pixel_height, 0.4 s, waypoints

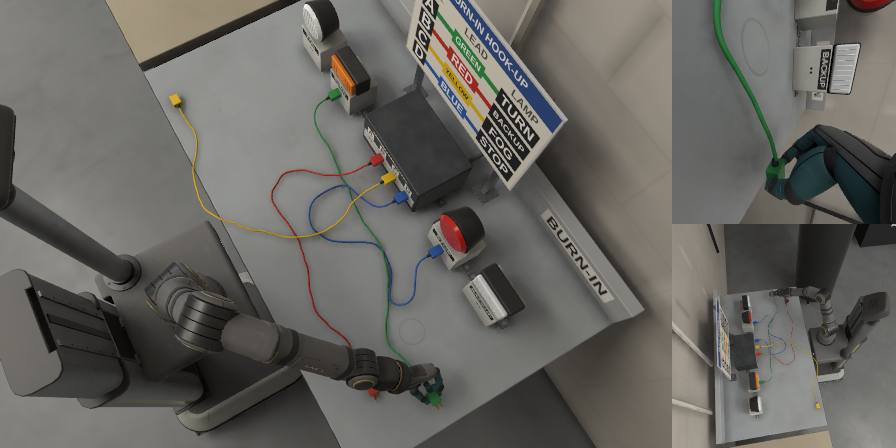R 200 1213 24, 38 71 -59, 84 0 54, 8, tips 13 24 104, 13 53 105, 6 37 54. Base. Camera 1255, 0 95 32, 100 0 0

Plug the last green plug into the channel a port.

R415352077500473501492t501517494i502484494m500501498
